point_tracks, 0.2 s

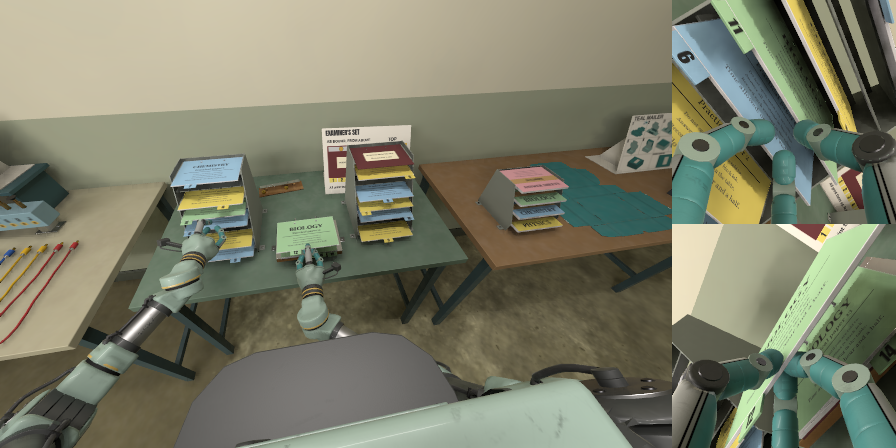R -93 84 751, -16 -70 70, 0 71 71, 0, tips 0 -9 146, 5 4 146, -5 4 146. L -413 12 740, -16 -56 81, -4 -82 -58, 17, tips 0 17 147, 15 -8 147, -14 -8 147. Base. Head -9 47. Camera 719, 0 -68 -73
0: (310.4, 279.4, 0.668)
1: (307.0, 246.2, 0.744)
2: (307.5, 250.0, 0.758)
3: (0.000, -0.009, 0.146)
4: (0.005, 0.004, 0.146)
5: (-0.005, 0.004, 0.146)
10: (197.8, 250.9, 0.643)
11: (207.9, 222.1, 0.730)
12: (212.0, 231.2, 0.751)
13: (0.000, 0.017, 0.147)
14: (0.015, -0.008, 0.147)
15: (-0.014, -0.008, 0.147)
base: (0.000, 0.000, 0.000)
head: (-0.161, 0.820)

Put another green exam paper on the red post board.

0: (310.2, 278.4, 0.672)
1: (306.3, 241.4, 0.733)
2: (308.0, 253.0, 0.777)
3: (0.000, 0.022, 0.124)
4: (-0.029, -0.017, 0.110)
5: (0.028, -0.016, 0.110)
10: (197.8, 250.9, 0.643)
11: (208.0, 222.0, 0.729)
12: (212.0, 231.2, 0.751)
15: (-0.015, -0.008, 0.147)
